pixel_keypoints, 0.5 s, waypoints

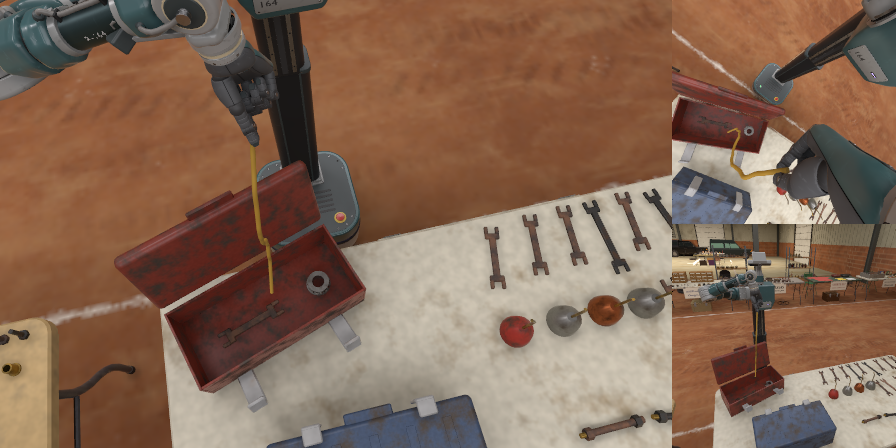R -121 -130 681, 26 85 46, -3 -47 88, 0, tips 14 39 125, 16 56 127, 6 45 63, -10 43 56, -22 42 51. Camera 1959, -1 -38 -92

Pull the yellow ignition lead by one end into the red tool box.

R441321616468428612468420609t502514496i503484494m500500500r500500500l500500501
